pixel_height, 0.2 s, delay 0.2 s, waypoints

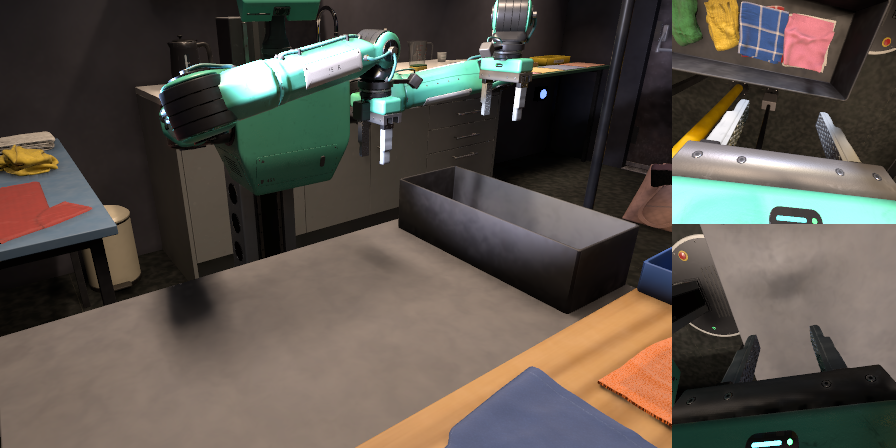R 76 281 1016, 0 100 2, 56 1 -83, 60. L 380 228 1168, 0 100 -1, -55 1 83, 79. Base. Camera 534, -1 40 92, 100 2 0

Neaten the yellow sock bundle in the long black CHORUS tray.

done
